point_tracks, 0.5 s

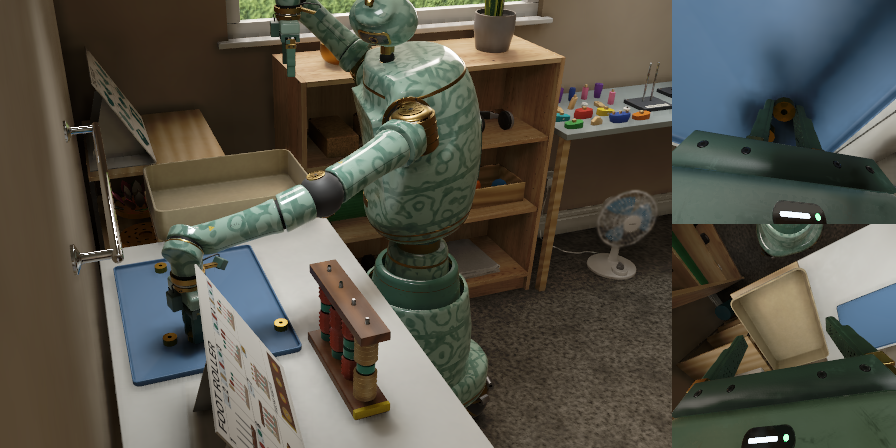R -123 -412 1876, -2 88 47, 16 47 -87, 110. L -296 227 1508, -1 88 48, 59 39 -71, 28. Base. Camera 933, 1 -88 -47
0: (287.0, 17.4, 1.819)
1: (285.1, 57.5, 1.932)
2: (290.5, 71.6, 1.819)
10: (188.0, 283.5, 1.450)
11: (198.4, 337.5, 1.490)
12: (187.9, 326.1, 1.525)
base: (0.000, 0.000, 0.000)

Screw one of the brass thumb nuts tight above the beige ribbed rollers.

0: (287.0, 17.4, 1.819)
1: (285.2, 57.5, 1.932)
2: (290.6, 71.5, 1.819)
10: (194.2, 256.6, 1.417)
11: (199.6, 310.1, 1.464)
12: (194.6, 305.6, 1.478)
